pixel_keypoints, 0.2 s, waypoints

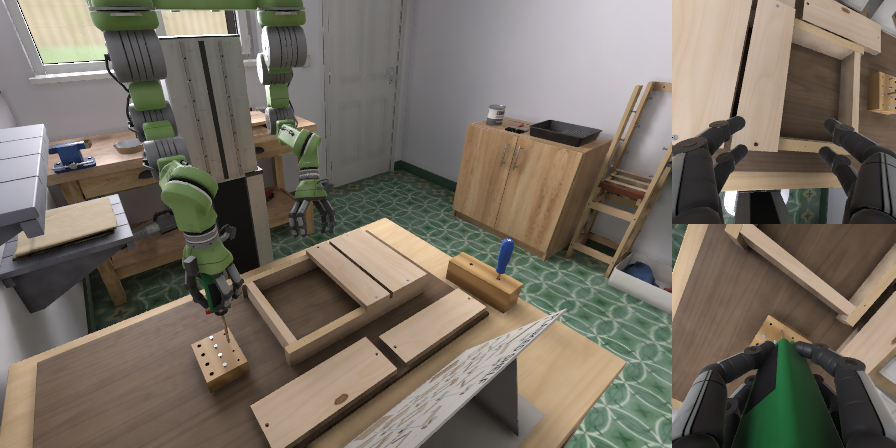R -252 160 736, 2 86 50, 94 15 -30, 19, tips 20 -16 144, 18 18 146, -18 16 145, -18 -17 145. L -66 20 1021, 8 100 5, -73 9 -68, 87, tips 19 51 146, 18 -51 147, -18 -51 147, -18 51 147. Base. Camera 700, -1 -86 -52

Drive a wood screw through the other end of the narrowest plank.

R371544505379609504387615504t498536476i500447458m500449458r500552458 L474448500462511496491506503t500500500i500501500m500501500r500500500 B500501500
